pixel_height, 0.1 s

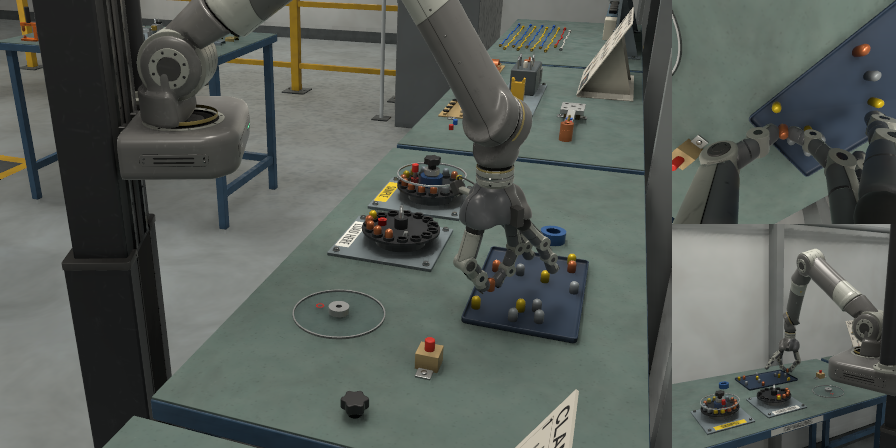R 262 595 1115, 5 100 2, 88 -6 48, 9, tips 0 -18 175, 30 109 169, 0 14 177, -30 109 168. Base. Camera 666, 0 41 91, 100 0 0

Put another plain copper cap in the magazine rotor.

R482267078500518501491t500512496i500492505m500482492r500492505
